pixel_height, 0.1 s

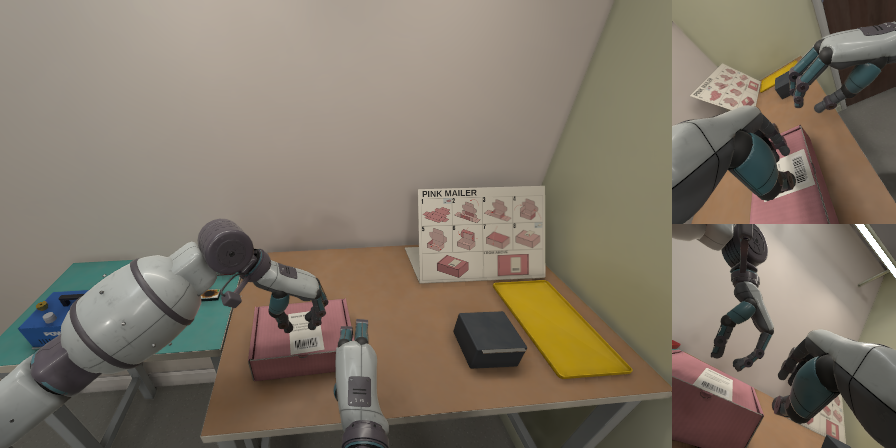R 32 530 372, 6 61 79, 4 -79 61, 30, tips 21 33 153, 30 83 155, 6 83 154. L -80 540 448, 0 100 0, -95 0 -30, 30, tips 21 -33 153, 30 -84 155, 5 -82 154. Base. Head 9 32. Camera 686, 0 53 85, 100 0 0

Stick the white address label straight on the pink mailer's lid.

R351350156500500500501t500500500i500500500m500500500 L287319162500500500510t500505500i500495500m501494500 B500500500
